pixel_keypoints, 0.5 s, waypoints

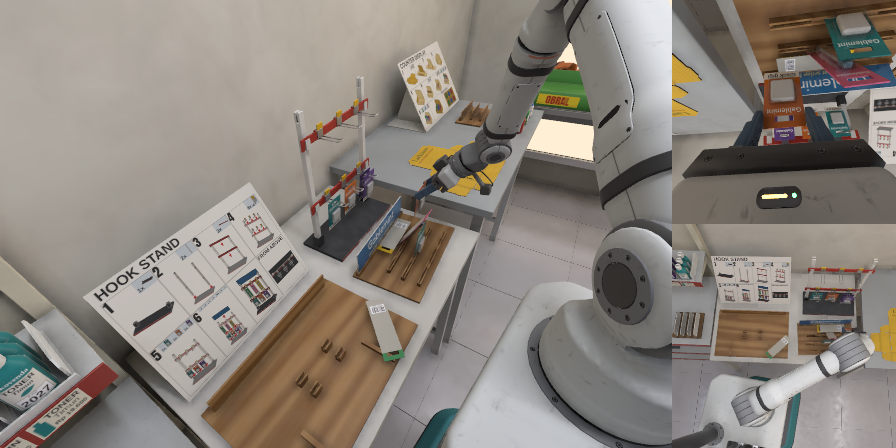R 253 -101 914, -50 37 78, -53 58 -62, 59. Base. Camera 1415, -8 -76 -64

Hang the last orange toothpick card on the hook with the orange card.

R565418501543438499531457506 B500500500
